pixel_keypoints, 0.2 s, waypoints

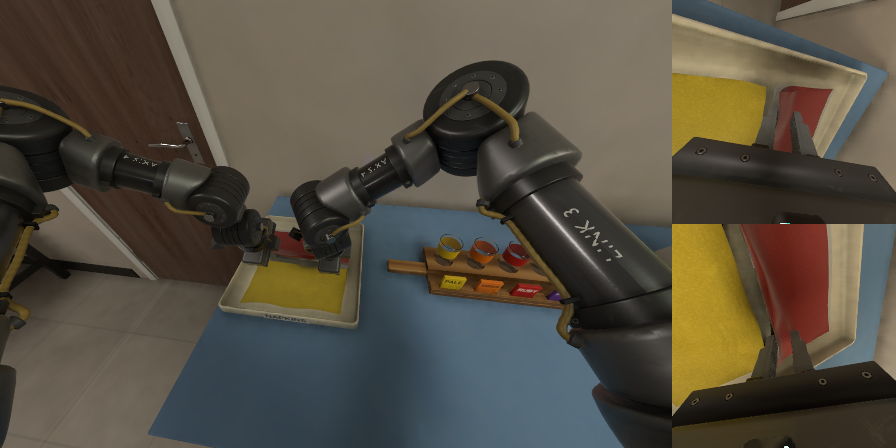R -4 92 618, 6 33 94, 11 -94 33, 20. L -179 75 634, 6 33 94, 11 -94 32, 20. Base. Head 0 43. Camera 1345, 0 -73 -68

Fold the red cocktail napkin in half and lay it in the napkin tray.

R494532501497559500498538500 L420520502438530499435547503 B500500499 E499500
